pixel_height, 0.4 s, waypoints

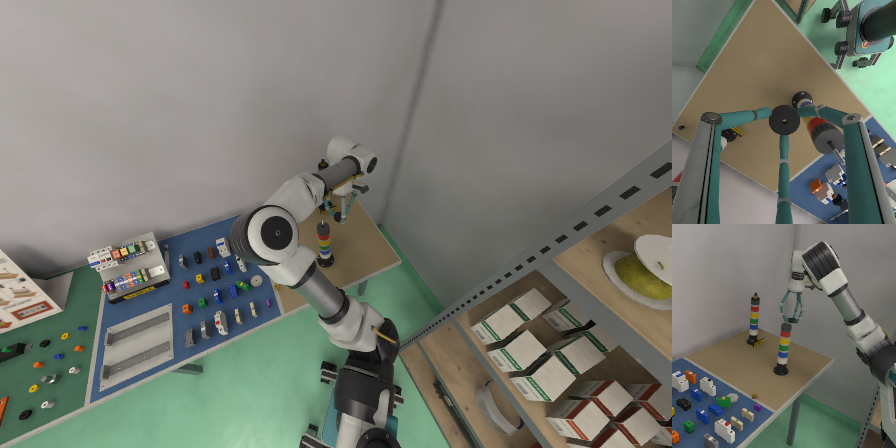R 17 685 553, -2 100 -2, -79 -2 -61, 44, tips 0 -27 199, 25 15 199, -25 15 199. Base. Head -74 53. Camera 948, 0 80 60, 100 0 0

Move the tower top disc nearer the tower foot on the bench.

R346232107501500500485t500509498i486493496m515493496 B500500500
